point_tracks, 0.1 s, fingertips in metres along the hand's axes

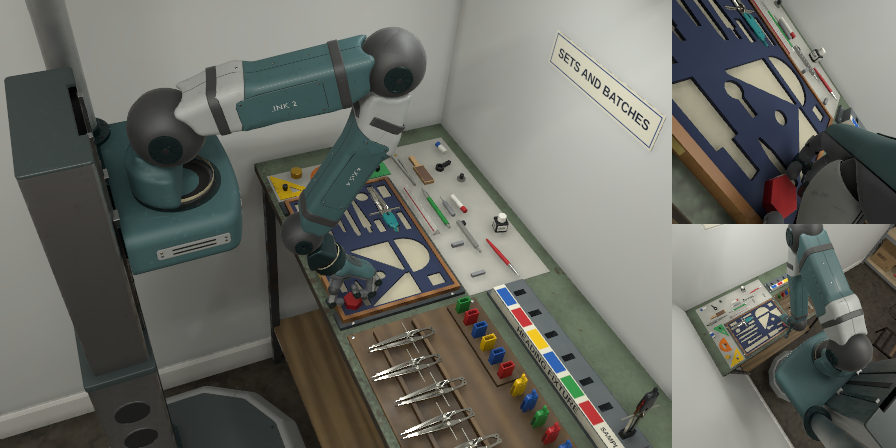R 34 158 1354, -2 84 55, 92 -20 34, 23, tips 17 20 106, 17 73 108, 6 44 70. Base. Camera 1893, 3 -72 -70
0: (354.4, 253.6, 1.288)
1: (342.2, 305.3, 1.347)
2: (362.1, 300.0, 1.361)
3 thumb: (0.017, 0.020, 0.106)
4 index: (0.017, 0.073, 0.108)
5 middle: (0.006, 0.044, 0.070)
base: (0.000, 0.000, 0.000)

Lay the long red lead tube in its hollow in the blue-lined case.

0: (354.4, 253.6, 1.288)
1: (342.5, 305.2, 1.346)
2: (361.8, 300.1, 1.361)
3 thumb: (0.016, 0.021, 0.107)
4 index: (0.016, 0.073, 0.107)
5 middle: (0.006, 0.043, 0.074)
base: (0.000, 0.000, -0.001)
